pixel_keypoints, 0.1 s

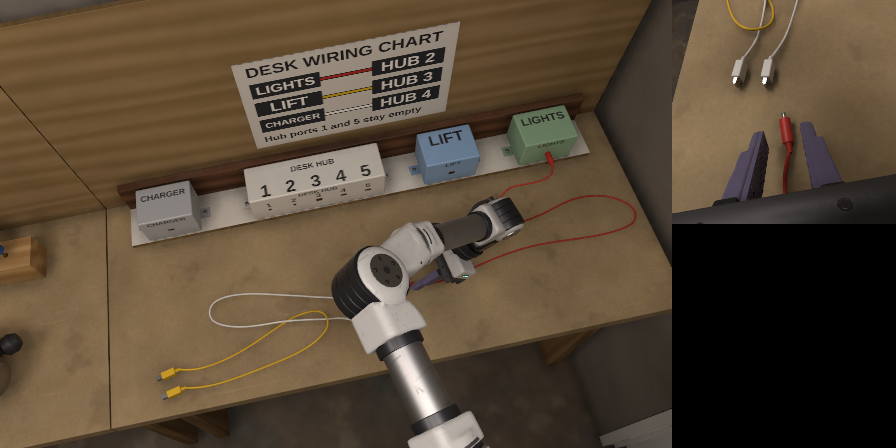R 161 107 1209, -64 52 56, -30 -84 44, 31. Base. Camera 1180, -6 -45 -89

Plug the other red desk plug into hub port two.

R612543514573601514564568514 B500500500
